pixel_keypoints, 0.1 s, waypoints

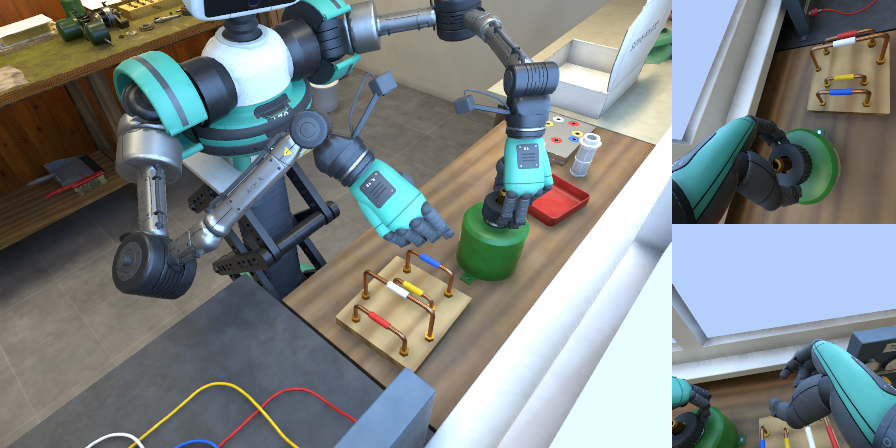R 146 -3 625, 67 35 66, 36 63 -69, 16, tips 15 25 124, 16 70 125, 6 43 75, -10 41 66, -21 39 59. L 301 -34 793, 6 51 86, -2 -86 52, 53, tips 13 -12 124, 23 -80 125, 6 -80 125, -10 -42 56, -22 -42 51. Base. Camera 1544, -6 -72 -69

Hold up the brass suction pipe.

R551446499594484500607508500t500500500i500500500m500500500r500500500l500499501 L696400510649458484677483513t506468493i499516498m500513497r500499500l500500501 B500499500
